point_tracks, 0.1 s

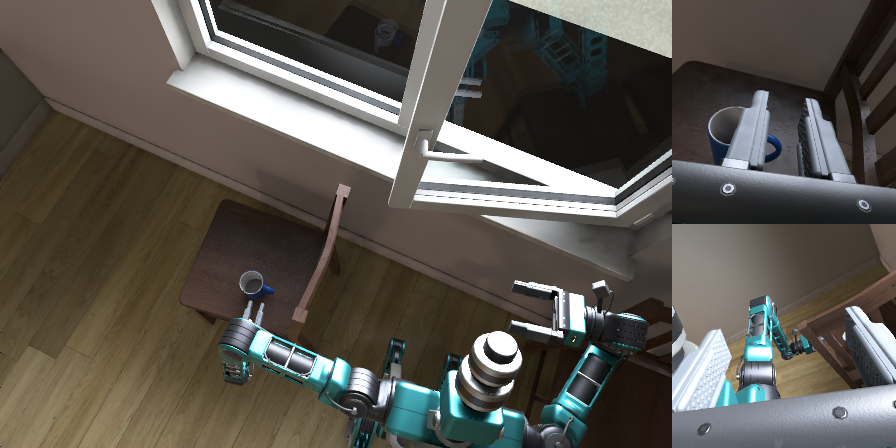R 367 168 1030, -96 -20 21, 29 -67 68, 94. L -246 255 1563, 18 -82 54, 98 20 -3, 27. Camera 2241, 1 -34 -94
0: (579.2, 320.3, 1.004)
1: (515.0, 328.7, 0.991)
2: (517.8, 284.8, 1.069)
10: (244.0, 343.2, 1.498)
11: (262.4, 307.7, 1.562)
12: (247.6, 304.6, 1.564)

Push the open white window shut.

0: (579.4, 320.3, 1.004)
1: (515.3, 328.7, 0.990)
2: (518.0, 284.7, 1.068)
10: (240.8, 344.6, 1.442)
11: (257.4, 307.4, 1.511)
12: (241.8, 305.0, 1.510)
